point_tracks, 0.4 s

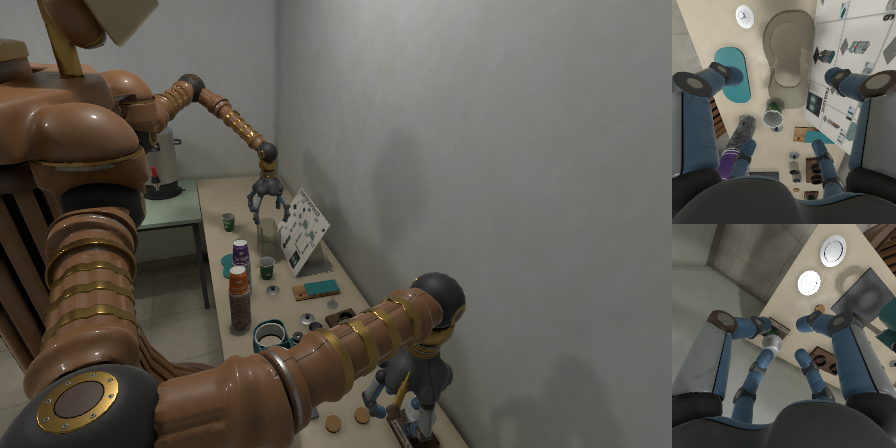R 125 358 611, -10 86 50, -25 -50 83, 56, tips 0 -38 179, 37 0 179, 1 38 179, -38 0 179. L -307 -48 1410, -10 86 49, 37 -43 82, 149, tips 0 84 179, 84 0 179, 0 -84 179, -85 0 179. Base. Camera 948, 10 -86 -50
0: (411.9, 366.1, 0.552)
1: (407.1, 424.9, 0.580)
2: (390.8, 386.7, 0.643)
3: (0.000, -0.038, 0.179)
4: (0.037, 0.000, 0.179)
5: (0.001, 0.038, 0.179)
6: (-0.038, 0.000, 0.179)
10: (267.1, 188.0, 1.351)
11: (277.1, 205.2, 1.479)
12: (256.6, 220.2, 1.340)
13: (0.000, 0.084, 0.179)
14: (0.084, 0.000, 0.179)
15: (0.000, -0.084, 0.179)
16: (-0.085, 0.000, 0.179)
base: (0.000, 0.000, 0.000)

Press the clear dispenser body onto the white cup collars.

0: (411.9, 365.8, 0.552)
1: (407.1, 424.6, 0.580)
2: (390.7, 386.4, 0.643)
4: (0.038, 0.000, 0.179)
10: (266.7, 193.5, 1.415)
11: (275.7, 209.2, 1.545)
12: (257.6, 224.5, 1.404)
15: (0.000, -0.085, 0.179)
16: (-0.084, 0.000, 0.179)
